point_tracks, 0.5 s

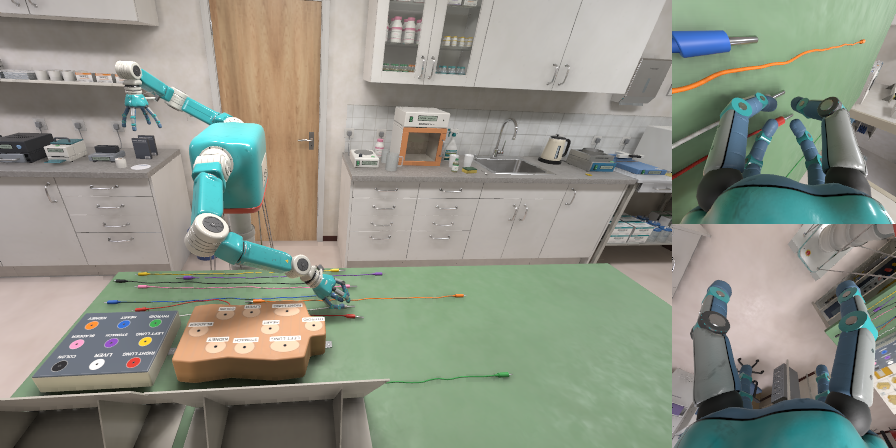R -845 -430 1350, -4 88 47, 12 47 -88, 126, tips 0 -73 123, 72 0 123, 0 72 123, -72 0 123. L 27 262 1075, 71 59 38, 43 -80 42, 25, tips 0 20 123, 20 0 123, 0 -19 123, -19 0 123. Base. Camera 1625, 5 -88 -47
0: (133.7, 94.5, 1.294)
1: (147.8, 121.1, 1.414)
2: (133.3, 127.5, 1.286)
3: (0.000, -0.073, 0.123)
4: (0.072, 0.000, 0.123)
5: (0.000, 0.072, 0.123)
6: (-0.072, 0.000, 0.123)
10: (317.4, 280.8, 1.029)
11: (345.6, 292.9, 1.084)
12: (340.1, 304.7, 1.065)
13: (0.000, 0.020, 0.123)
14: (0.020, 0.000, 0.123)
15: (0.000, -0.019, 0.123)
16: (-0.019, 0.000, 0.123)
base: (0.000, 0.000, 0.000)

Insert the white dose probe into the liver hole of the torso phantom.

0: (133.6, 94.5, 1.294)
1: (147.8, 121.1, 1.414)
2: (133.2, 127.5, 1.286)
10: (317.0, 286.6, 1.045)
11: (344.3, 299.3, 1.098)
12: (339.9, 308.8, 1.083)
13: (0.000, 0.015, 0.123)
14: (0.015, 0.000, 0.123)
15: (0.000, -0.014, 0.123)
16: (-0.014, 0.000, 0.123)
base: (0.000, 0.000, 0.001)
